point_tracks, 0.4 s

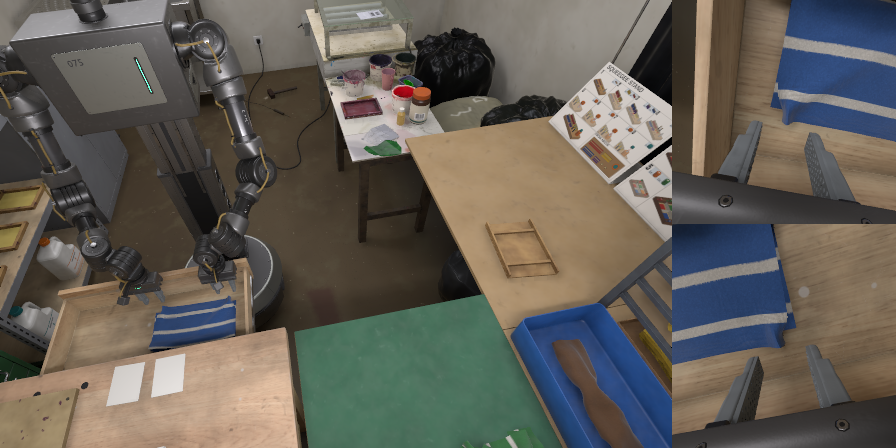R -612 254 1211, 5 68 73, -99 14 -6, 43. L -376 221 1225, 5 68 73, -99 14 -7, 43. Base. Camera 1864, -4 -63 -77
0: (137.0, 278.2, 1.123)
1: (162.7, 297.0, 1.213)
2: (143.6, 299.9, 1.209)
10: (214.6, 266.8, 1.138)
11: (215.4, 289.2, 1.223)
12: (234.1, 286.4, 1.227)
base: (0.000, 0.000, 0.000)

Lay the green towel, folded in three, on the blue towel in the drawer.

0: (119.0, 272.2, 1.070)
1: (146.8, 295.9, 1.149)
2: (125.6, 299.4, 1.144)
10: (213.7, 257.0, 1.091)
11: (214.1, 284.9, 1.165)
12: (234.6, 281.6, 1.170)
